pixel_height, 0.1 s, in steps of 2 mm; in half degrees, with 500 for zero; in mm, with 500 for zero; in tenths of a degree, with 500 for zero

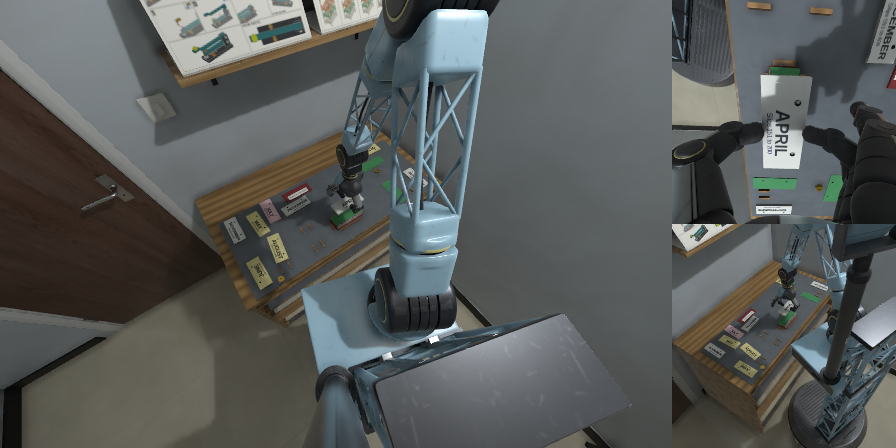R 48 788 567, -2 100 2, -58 -3 82, 46, tips 0 -37 158, 30 95 177, 0 33 160, -30 94 176. Base. Camera 1736, 0 86 50, 100 0 0

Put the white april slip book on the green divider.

R346204462500500500485t500504498i500500500m500494498r500500500 B500500500
